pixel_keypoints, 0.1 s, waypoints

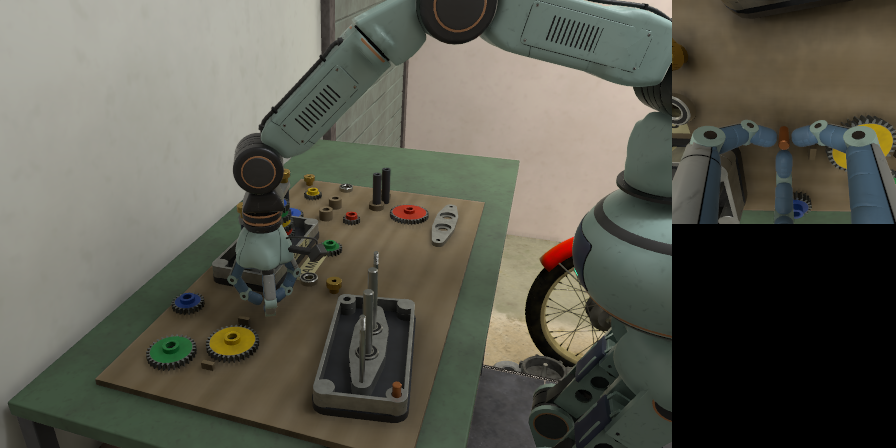R -113 135 979, 0 89 45, -74 31 -60, 19, tips 0 -17 132, 15 9 133, -16 9 132. Base. Camera 1353, -1 -89 -45

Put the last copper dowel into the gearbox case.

R427525500437615495426623505t500507500i492495499m507495500 B500500500
